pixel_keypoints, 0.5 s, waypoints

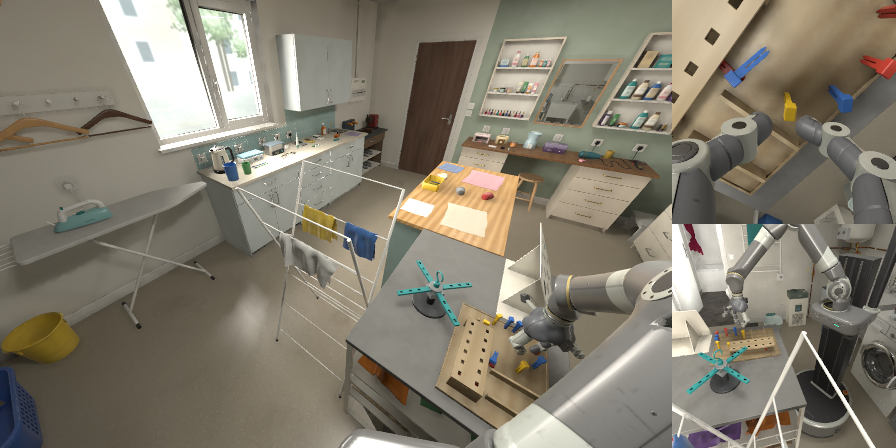R 610 396 711, 7 81 58, 100 -7 -2, 19, tips 0 -22 176, 30 124 157, 0 20 178, -30 124 157. Base. Camera 1738, 0 -81 -58

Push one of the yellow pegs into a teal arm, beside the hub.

R710671508687700506699699506t500500500i500500501m500500500r500500500 B500500500
